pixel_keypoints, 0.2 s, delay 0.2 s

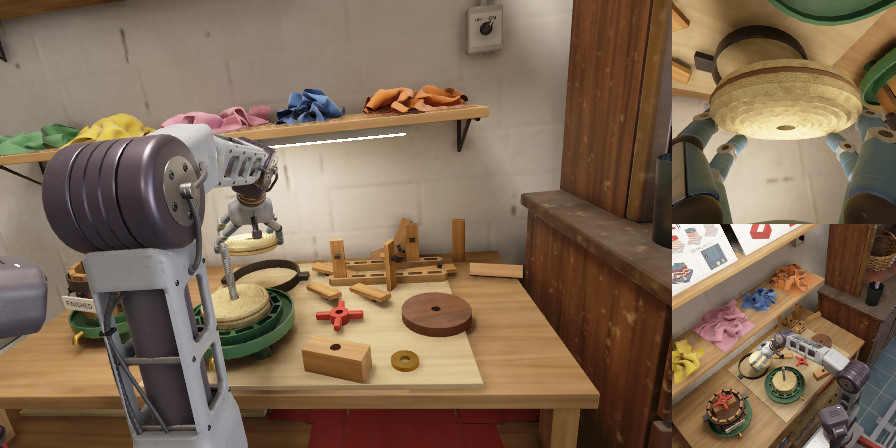R -206 33 932, -20 60 78, -93 13 -34, 126, tips 19 -69 146, 18 73 145, -18 57 148, -18 -52 148. Base. Camera 458, -11 -95 -31

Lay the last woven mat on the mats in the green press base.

R401434391428489400366498392t499550501i500432499m500432481r500562482
